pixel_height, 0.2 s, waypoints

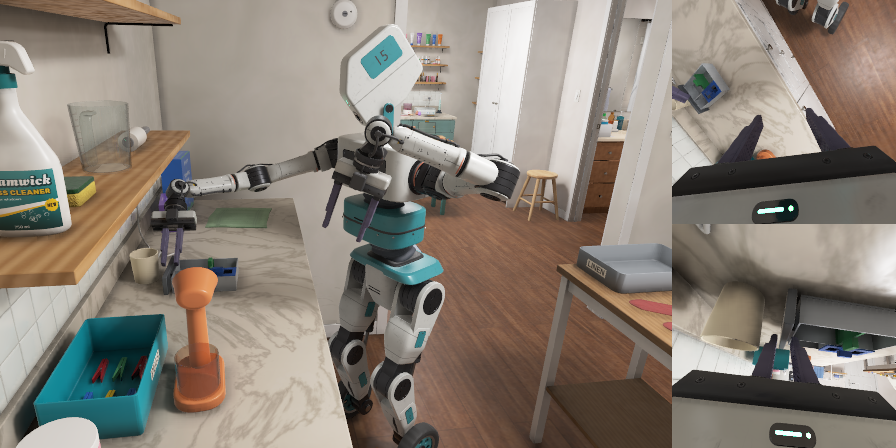R -479 598 1294, 10 61 -79, 99 0 13, 25. L 27 417 1109, -28 96 8, 92 29 -27, 80. Base. Camera 666, 1 34 94, 100 -2 0

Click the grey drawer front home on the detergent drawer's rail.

R169258074500500500500 B500500500
